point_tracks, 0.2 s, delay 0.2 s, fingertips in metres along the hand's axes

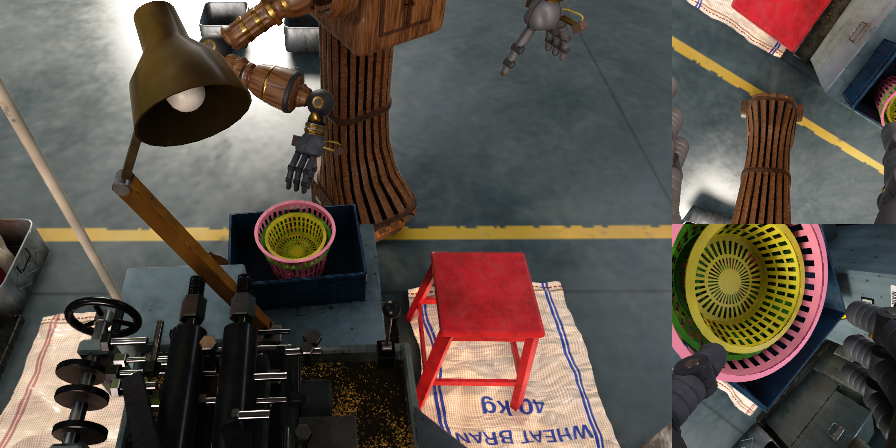R -95 -112 1562, -23 96 18, -27 12 -95, 77, tips 0 -48 145, 23 47 147, 0 47 147, -23 47 147. L 436 -367 1216, 0 65 76, -86 39 -32, 126, tips 0 76 145, 23 -74 147, 0 -74 147, -23 -74 147. Camera 1998, 0 -65 -76
0: (310.9, 142.2, 1.540)
1: (307.3, 182.9, 1.608)
2: (295.9, 184.4, 1.515)
3 thumb: (0.000, -0.048, 0.145)
4 index: (0.023, 0.047, 0.147)
5 middle: (0.000, 0.047, 0.147)
6 ring: (-0.023, 0.047, 0.147)
10: (547.0, 6.5, 1.124)
11: (506.2, 67.4, 1.192)
12: (555.4, 48.3, 1.239)
13 thumb: (0.000, 0.076, 0.145)
14 index: (0.023, -0.074, 0.147)
15 middle: (0.000, -0.074, 0.147)
16 ring: (-0.023, -0.074, 0.147)

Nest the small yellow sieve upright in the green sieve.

0: (310.6, 141.1, 1.539)
1: (306.8, 182.0, 1.606)
2: (295.3, 183.1, 1.511)
3 thumb: (0.000, -0.049, 0.145)
4 index: (0.023, 0.048, 0.147)
5 middle: (0.000, 0.048, 0.147)
6 ring: (-0.023, 0.048, 0.147)
10: (546.7, 6.0, 1.124)
11: (505.9, 67.0, 1.192)
12: (555.1, 47.9, 1.239)
